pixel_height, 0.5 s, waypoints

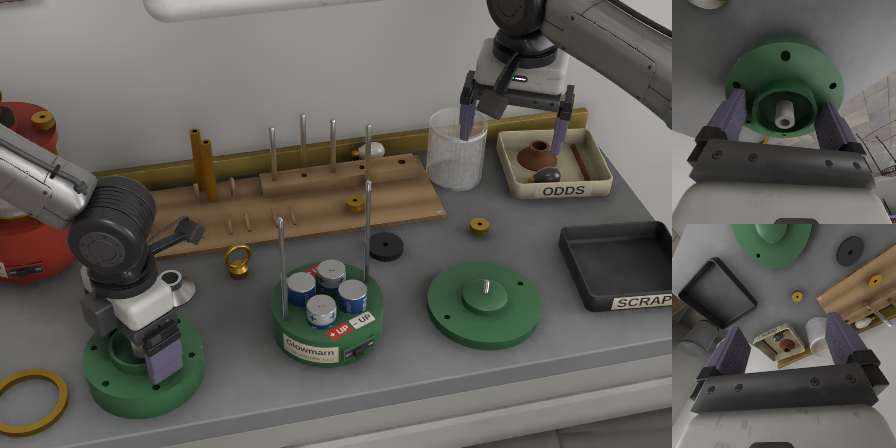R 204 596 860, 0 100 0, -96 0 28, 94. L -221 743 664, 0 100 0, 70 0 -71, 86. Base. Camera 786, 0 65 76, 100 0 0

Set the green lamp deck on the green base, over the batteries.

R511130190 L138342043500500500477 B500500500
